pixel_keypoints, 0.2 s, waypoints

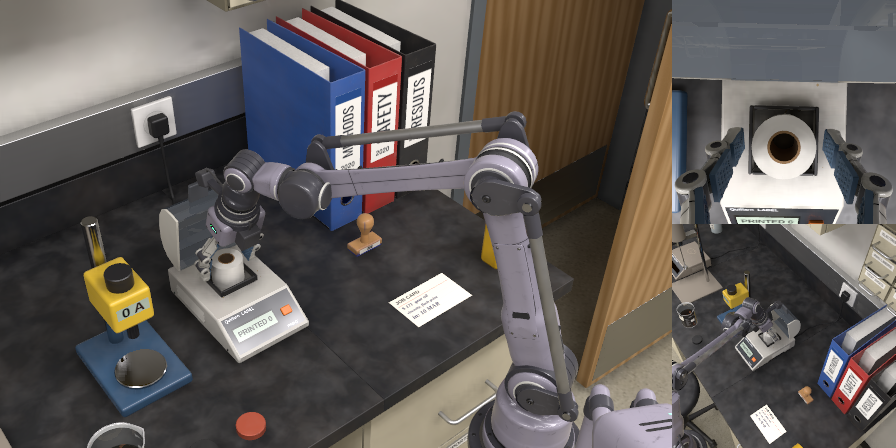R -181 62 1351, -22 58 79, 78 -38 49, 74. Camera 1881, 0 -79 -61

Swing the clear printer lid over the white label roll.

R399463479366547480415513481
